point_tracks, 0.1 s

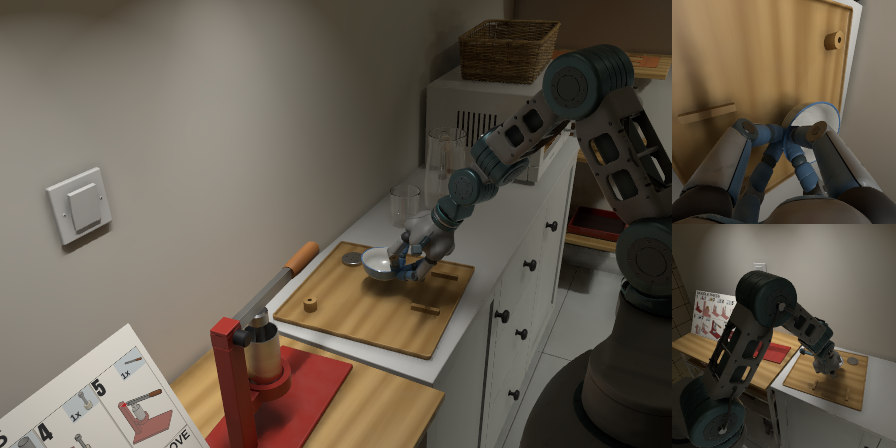R 139 94 1261, -43 63 64, -17 -76 63, 6, tips 0 -13 157, 10 0 158, 0 12 157, -12 0 157. Camera 740, -4 -89 -46
0: (431.4, 232.1, 1.184)
1: (402.4, 272.4, 1.253)
2: (399.5, 262.4, 1.269)
3: (0.000, -0.013, 0.157)
4: (0.010, 0.000, 0.158)
5: (0.000, 0.012, 0.157)
6: (-0.012, 0.000, 0.157)

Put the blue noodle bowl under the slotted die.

0: (431.7, 225.4, 1.177)
1: (402.1, 265.1, 1.248)
2: (399.9, 257.5, 1.260)
3: (0.000, -0.002, 0.151)
4: (-0.008, 0.000, 0.146)
5: (0.000, -0.007, 0.147)
6: (0.006, 0.000, 0.147)
